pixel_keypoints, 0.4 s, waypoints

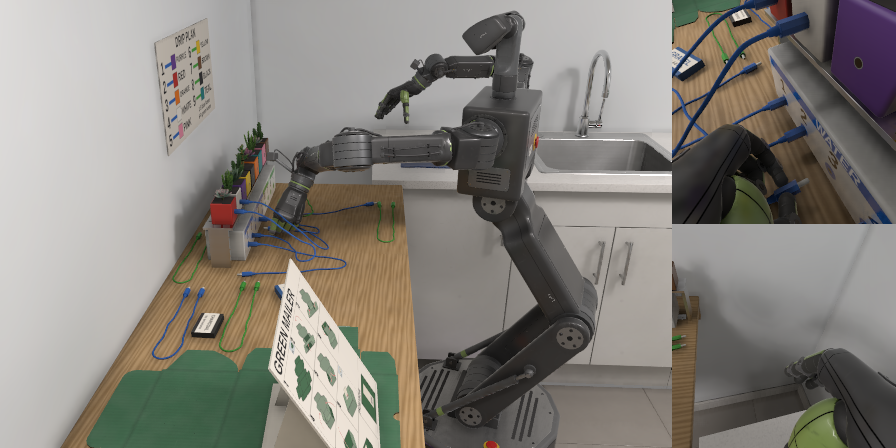R 191 -363 2170, -26 96 7, -78 -25 57, 96, tips 15 -12 123, 21 106 124, 4 106 125, -13 107 122, -28 104 102. L -175 21 1768, -39 72 58, 16 -57 81, 2, tips 19 -34 107, 18 -56 109, 7 -45 63, -10 -43 56, -22 -42 51. Base. Camera 764, -1 -91 -41

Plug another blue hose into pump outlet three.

R564289500569344501541336500t500500500i500500500 L456464512440514500438517503t501496497i501506496m500501500r500500500l501500501 B500500500
